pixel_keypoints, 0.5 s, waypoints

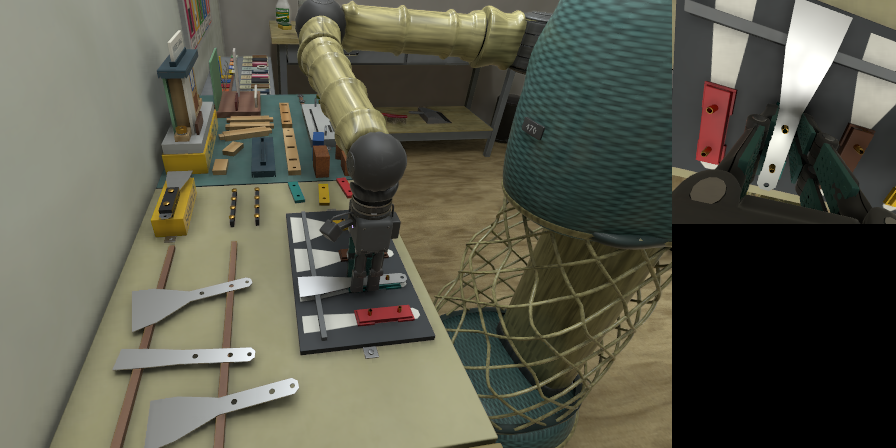R 49 94 701, -4 81 59, -17 -59 79, 24. Base. Camera 523, 4 -81 -59

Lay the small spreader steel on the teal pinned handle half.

R532496501529593492522559509 B500500500
